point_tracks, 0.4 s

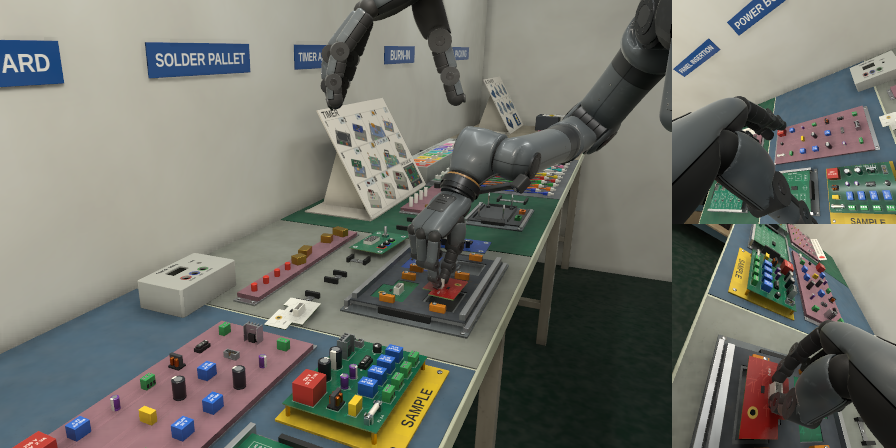R 166 85 897, 0 96 27, -78 16 -61, 1, tips 17 34 123, 25 59 124, 6 45 64, -14 43 56. L 59 -130 552, 1 96 30, 100 0 -3, 96, tips 17 13 122, 29 -106 123, 6 -107 125, -18 -107 121. Base. Camera 401, -1 -96 -30
0: (441.5, 203.6, 0.866)
1: (441.9, 274.4, 0.904)
2: (433.1, 277.4, 0.891)
3: (0.017, 0.034, 0.123)
4: (0.025, 0.059, 0.124)
5: (0.006, 0.045, 0.064)
6: (-0.014, 0.043, 0.056)
10: (397.6, -40.6, 0.516)
11: (453.3, 91.3, 0.550)
12: (336.2, 92.1, 0.553)
13: (0.017, 0.013, 0.122)
14: (0.029, -0.106, 0.123)
15: (0.006, -0.107, 0.125)
16: (-0.018, -0.107, 0.121)
base: (0.000, 0.000, 0.000)

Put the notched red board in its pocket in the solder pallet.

0: (441.8, 205.4, 0.866)
1: (441.5, 276.2, 0.905)
2: (433.2, 278.9, 0.892)
3: (0.019, 0.043, 0.121)
4: (0.024, 0.051, 0.121)
5: (0.006, 0.044, 0.064)
6: (-0.013, 0.043, 0.056)
10: (398.0, -40.9, 0.517)
11: (453.6, 90.9, 0.551)
12: (336.7, 91.7, 0.554)
